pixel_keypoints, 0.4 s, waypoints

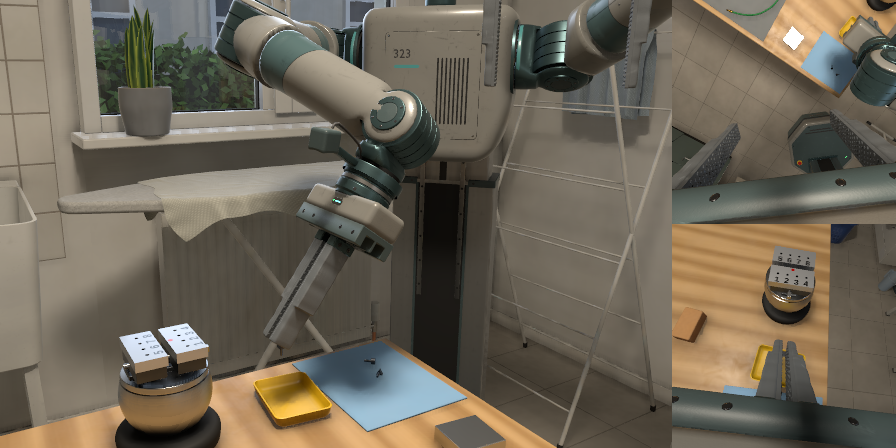R -59 117 677, -51 86 -9, -50 -21 84, 6. L 236 -157 669, 0 97 25, -95 -8 31, 128. Camera 367, 0 -97 -24

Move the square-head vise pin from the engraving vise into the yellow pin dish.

R511584526461730530453719522 L730118500649277500795279499
